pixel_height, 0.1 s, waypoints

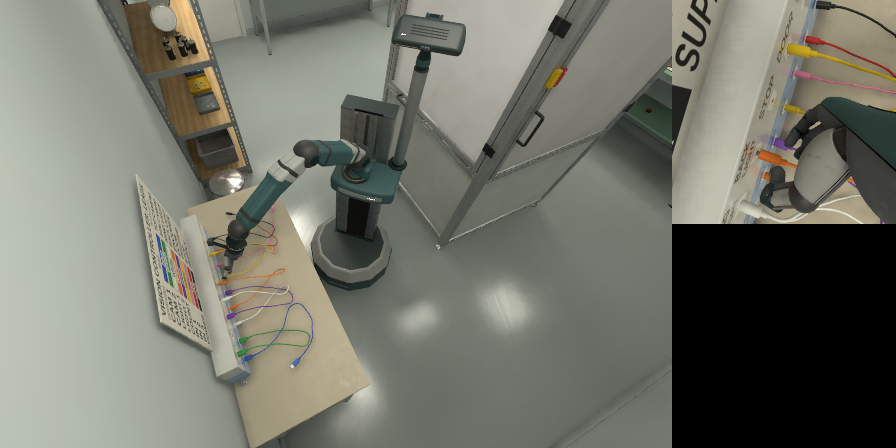R -422 1119 465, -21 53 -82, -26 78 57, 17, tips 17 24 107, 17 70 108, 6 43 75. Base. Camera 1283, 1 84 54, 100 -1 0

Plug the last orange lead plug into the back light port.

R224277168499499500501t500500500i500500500m500500500
